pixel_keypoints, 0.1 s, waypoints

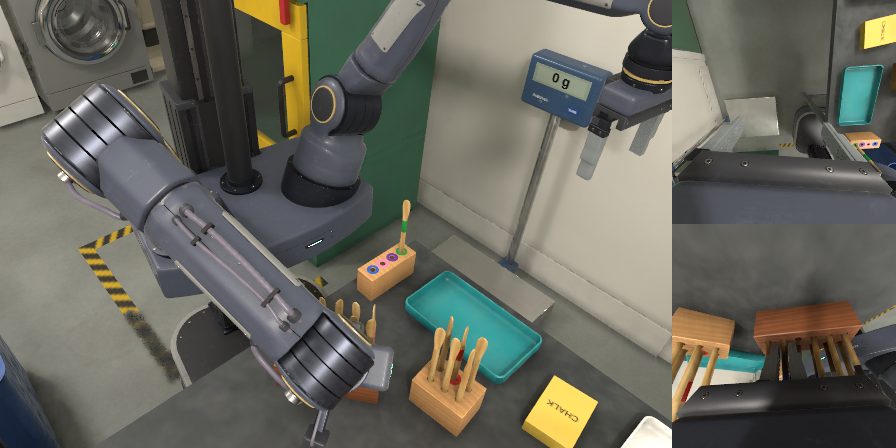R 21 181 694, 13 25 96, -97 -15 17, 11. L 407 -98 767, 0 75 66, -85 34 -39, 110. Camera 666, 0 -75 -66

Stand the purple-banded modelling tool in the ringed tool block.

R504702500523705501506699499 L806286500745420500802381500
